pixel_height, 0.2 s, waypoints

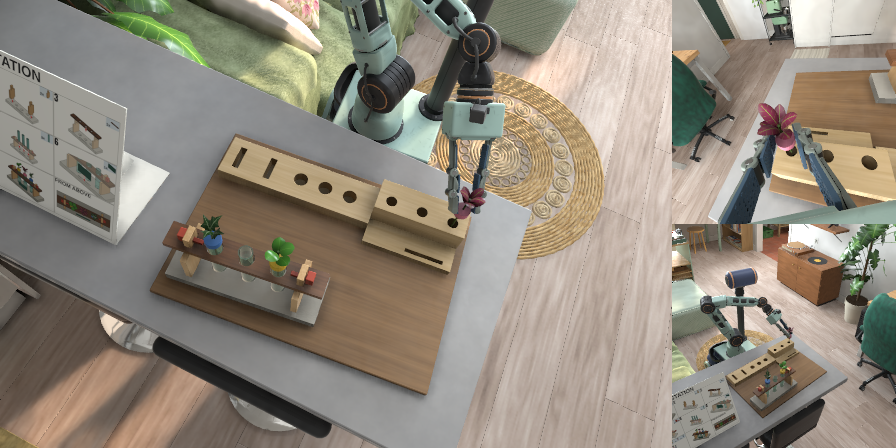R 330 815 461, 4 66 -75, -100 1 -5, 30. Base. Camera 974, 9 89 44, 99 -10 0

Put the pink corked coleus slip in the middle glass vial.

R464195182500500500498 B500500500
